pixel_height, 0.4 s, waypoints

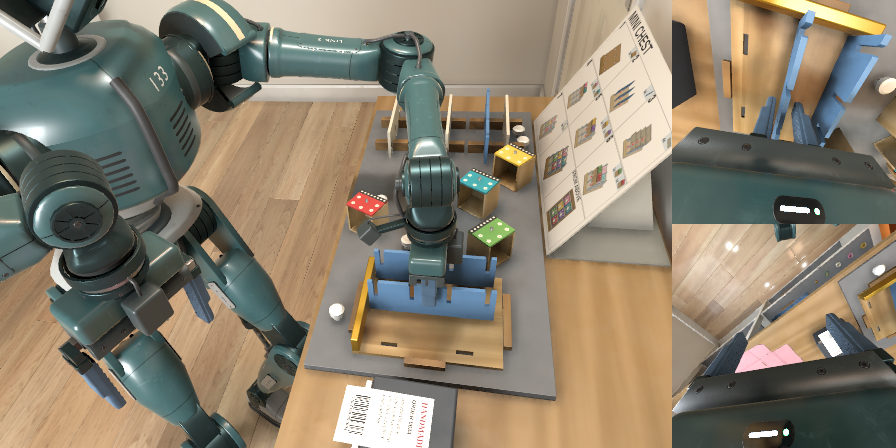R -235 449 312, 0 100 0, 60 0 80, 110. L 70 633 517, 1 100 -1, 21 1 98, 24. Base. Camera 706, -8 68 73, 99 11 0

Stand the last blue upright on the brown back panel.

R160350257 L429274108500500500500 B500500500
